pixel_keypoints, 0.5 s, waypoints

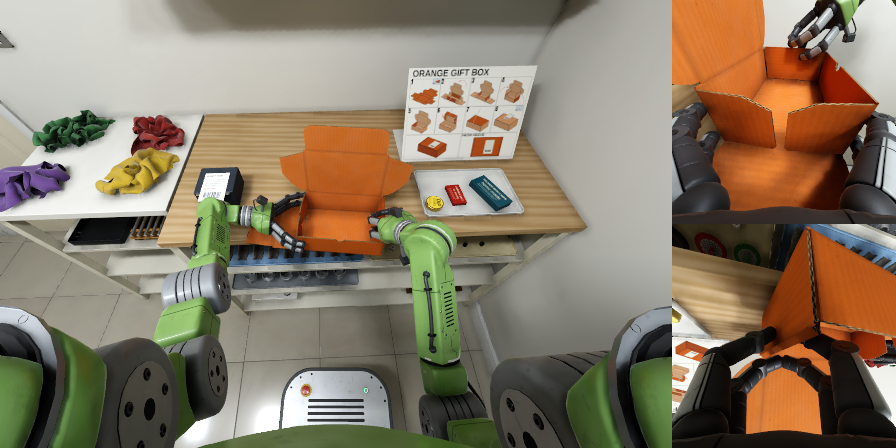R 126 -12 741, -21 -21 96, -95 28 -15, 7, tips 19 -14 143, 18 9 141, -18 2 140, -18 -8 141. L -94 -7 791, 98 10 19, 3 83 -56, 126, tips 18 86 138, 18 -88 137, -18 -85 139, -18 85 138. Base. Head 0 56. Camera 1571, 0 -56 -83

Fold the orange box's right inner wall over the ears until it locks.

R565511505549490500542492501t500512496i500488496m500487495r500514495 L427489500467527500469467500t499498500i500506503m500500500r500500500
